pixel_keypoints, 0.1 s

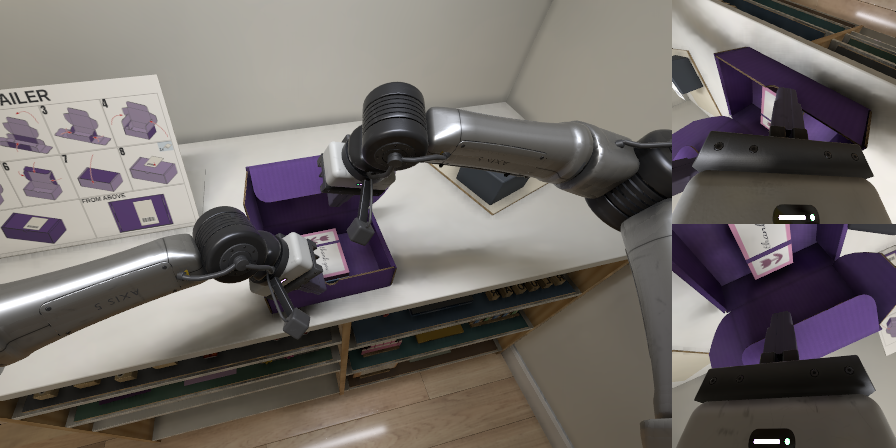R -1 -50 493, -38 34 86, -92 -2 -40, 0. L -33 93 496, 56 40 72, -79 52 33, 0. Base. Head -25 51. Camera 526, 0 -63 -78

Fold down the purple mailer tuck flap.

R580417492533476481523473477 L426552509475590508484582508 B500500500
